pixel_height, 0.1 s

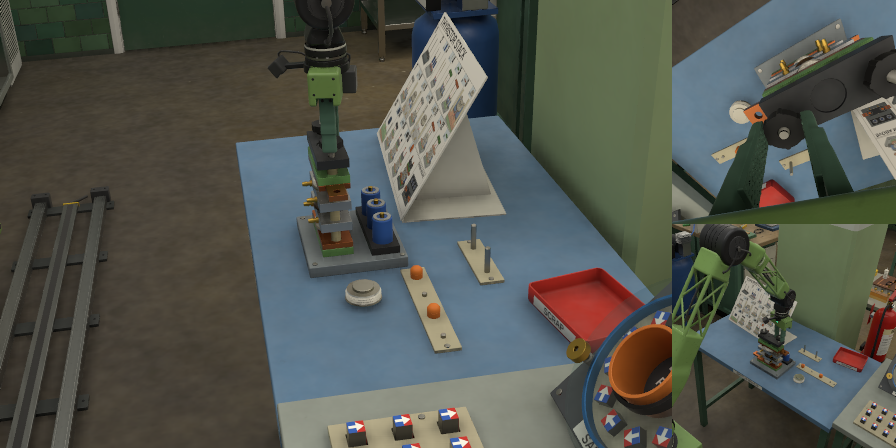R -37 582 1381, 0 100 0, 8 0 100, 34. Base. Camera 793, -2 46 89, 100 5 0

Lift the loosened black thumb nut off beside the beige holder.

R330138223500500500466 B500500500
